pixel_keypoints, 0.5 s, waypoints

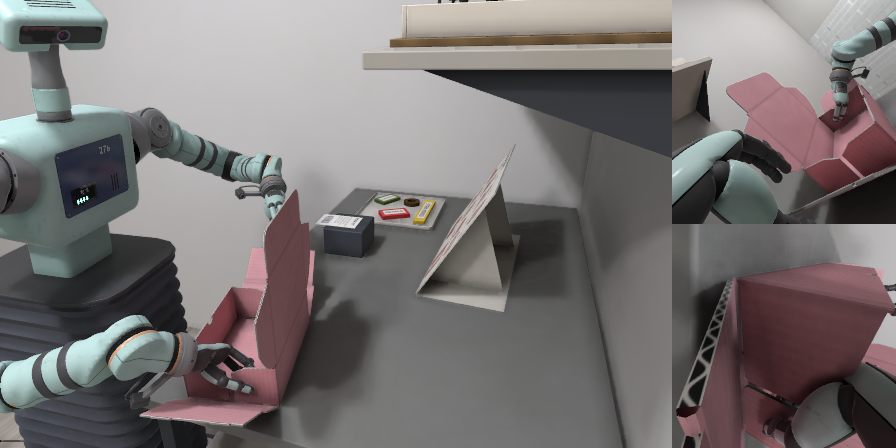R -140 264 784, 79 61 1, 22 -30 93, 0, tips 13 31 103, 17 40 104, 4 40 103. L -131 25 1092, 17 98 -9, -25 13 96, 48, tips 12 -9 105, 17 -70 105, 4 -69 105. Base. Camera 578, -3 -92 -39

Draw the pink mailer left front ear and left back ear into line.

R357676501412747501417736501t503531482i498479487m501488492 L436449527442526517446516513t500500500i500500500m499500500 B500500500
